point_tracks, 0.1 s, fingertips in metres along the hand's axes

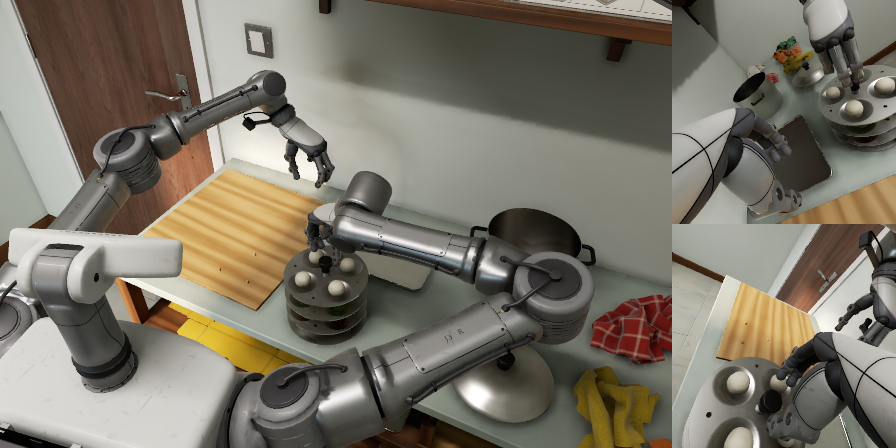R -21 61 1099, 1 77 64, -59 -52 63, 46, tips 13 20 134, 26 82 135, 7 82 135, -11 44 72. L -69 -113 1255, 1 77 64, -92 -24 30, 45, tips 14 -20 134, 26 -82 135, 7 -82 135, -11 -43 71. Base. Camera 1768, -1 -77 -64
0: (323.8, 207.2, 1.023)
1: (334.0, 260.2, 1.079)
2: (316.2, 243.2, 1.120)
3 thumb: (0.013, 0.020, 0.134)
4 index: (0.026, 0.082, 0.135)
5 middle: (0.007, 0.082, 0.135)
6 ring: (-0.011, 0.044, 0.072)
10: (304.5, 133.5, 1.178)
11: (294.6, 173.9, 1.265)
12: (318.9, 179.7, 1.245)
13 thumb: (0.014, -0.020, 0.134)
14 index: (0.026, -0.082, 0.135)
15 middle: (0.007, -0.082, 0.135)
16 ring: (-0.011, -0.043, 0.071)
base: (0.000, 0.000, 0.000)

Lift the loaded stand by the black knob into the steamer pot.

0: (323.6, 210.0, 1.027)
1: (333.8, 262.7, 1.083)
2: (316.1, 245.6, 1.124)
3 thumb: (0.013, 0.019, 0.134)
6 ring: (-0.011, 0.044, 0.071)
10: (304.6, 133.5, 1.178)
11: (294.7, 173.9, 1.265)
12: (319.0, 179.8, 1.245)
